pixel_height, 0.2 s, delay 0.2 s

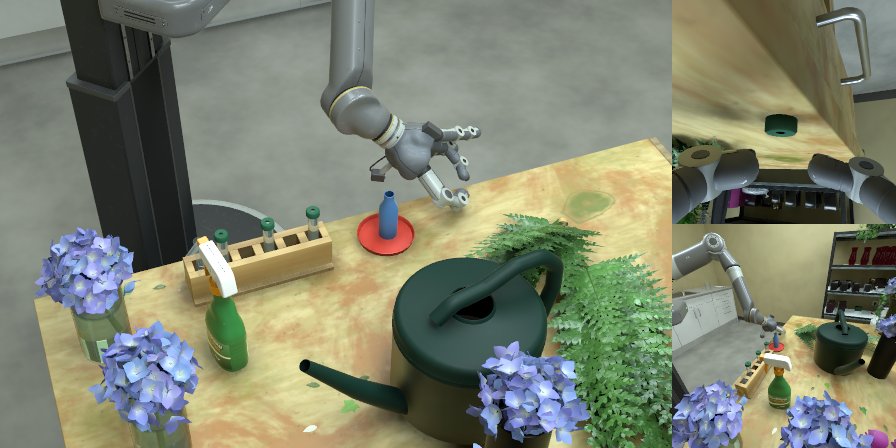R 233 1348 1425, 77 63 -9, 12 0 99, 33, tips 0 -29 158, 30 125 157, 0 27 160, -30 122 159. Camera 1378, 0 71 70, 100 0 0

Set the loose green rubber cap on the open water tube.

R462186029501473540500t500500500i500500500m500500500r500503498
